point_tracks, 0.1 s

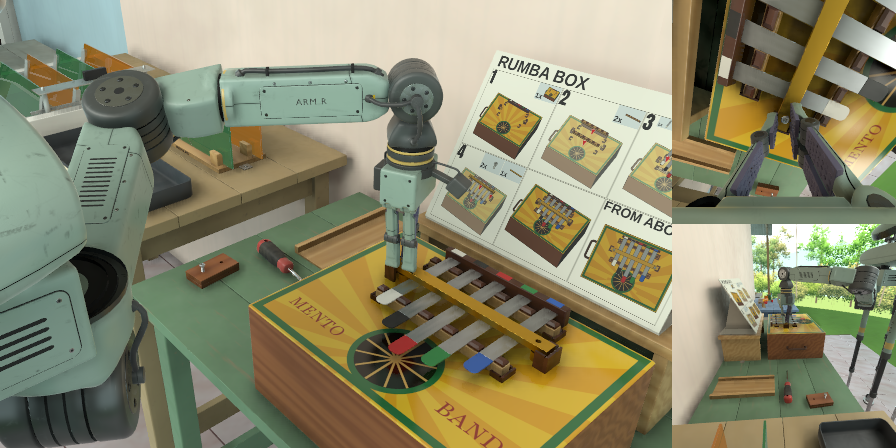R 101 42 988, 0 87 50, -46 44 -77, 15. Base. Camera 737, 0 -87 -50
0: (408.0, 177.9, 0.929)
1: (408.5, 246.4, 1.002)
2: (399.3, 257.9, 0.975)
base: (0.000, 0.000, 0.000)

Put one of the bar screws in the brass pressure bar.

0: (407.9, 179.2, 0.930)
1: (406.0, 247.0, 1.004)
2: (401.7, 259.6, 0.974)
